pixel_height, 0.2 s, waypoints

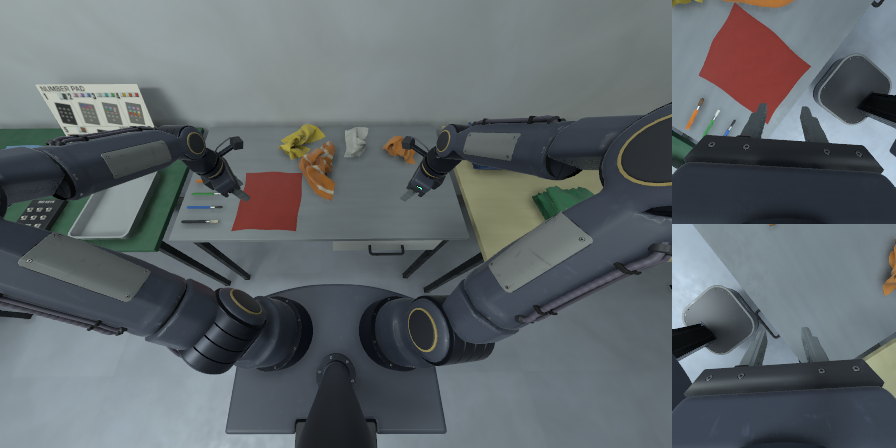R 220 550 409, -17 97 18, 52 -6 85, 50. L -285 550 408, 17 97 17, 52 6 -85, 48. Base. Head 0 62. Camera 813, 0 88 47, 100 0 0

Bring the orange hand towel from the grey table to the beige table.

R407189264 L240189263500500500500 B500524500
